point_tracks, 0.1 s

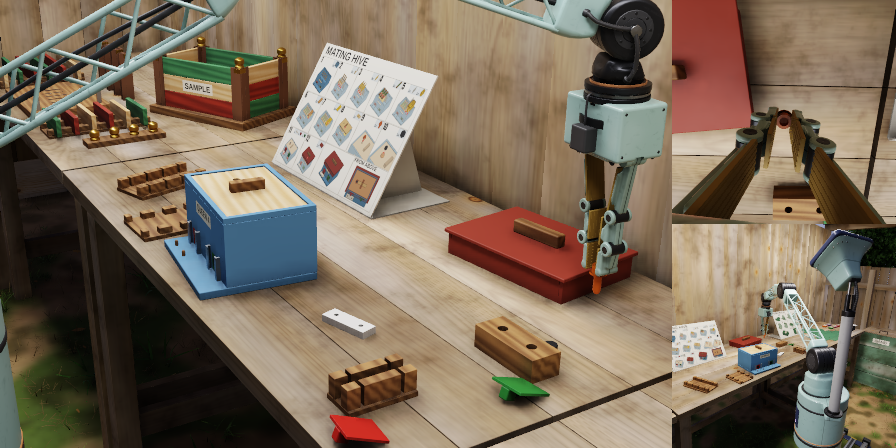R 391 47 1337, 1 93 37, 39 33 -86, 18. Base. Camera 634, 0 -93 -37
0: (607.3, 177.8, 1.293)
1: (591.3, 250.1, 1.353)
2: (607.8, 259.4, 1.321)
base: (0.000, 0.000, 0.000)

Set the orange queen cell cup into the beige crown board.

0: (576.1, 159.6, 1.304)
1: (562.3, 232.8, 1.362)
2: (576.0, 240.4, 1.334)
